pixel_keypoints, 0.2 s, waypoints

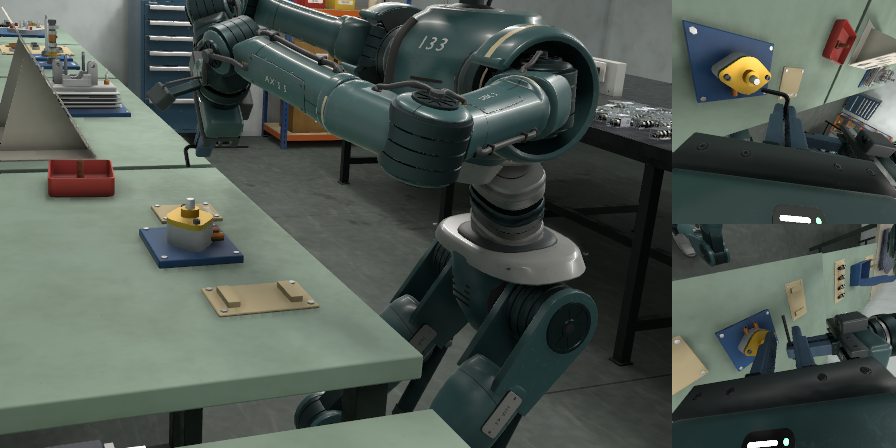R -151 -151 1274, 22 89 -41, 31 -46 -83, 23. L -187 -111 1231, -30 50 81, -23 -86 45, 5. Base. Camera 417, 7 -96 -29

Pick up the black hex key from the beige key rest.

R384251497 L383299503365367503368385505 B500500500
